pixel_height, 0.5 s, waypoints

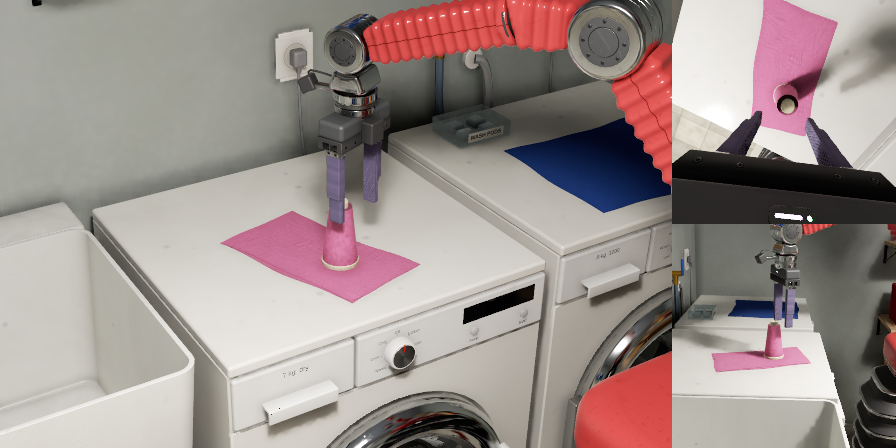R 30 853 1601, 0 100 1, 61 0 79, 80. Camera 974, 0 49 87, 100 0 0

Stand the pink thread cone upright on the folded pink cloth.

R392181184500501500500
